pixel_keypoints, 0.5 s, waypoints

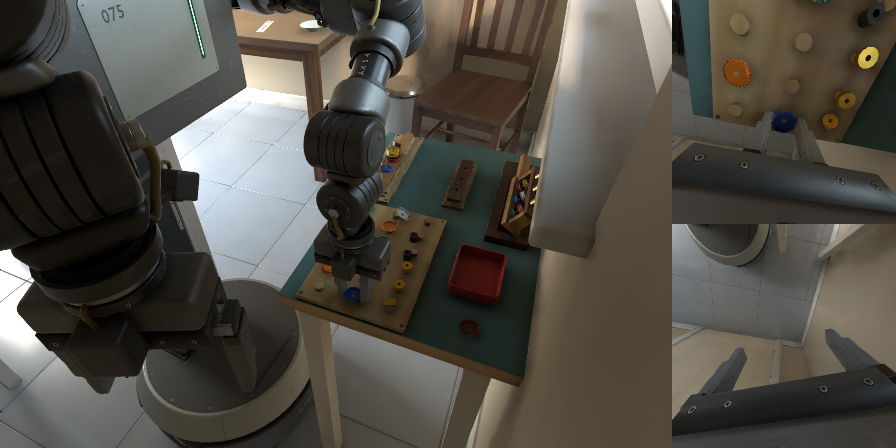R -133 123 347, 5 75 66, 100 -3 -4, 110. L 30 114 721, 5 75 66, 91 24 -34, 31. Camera 588, -5 -75 -66

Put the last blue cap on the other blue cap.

R281579500 L519468505525551513515547498
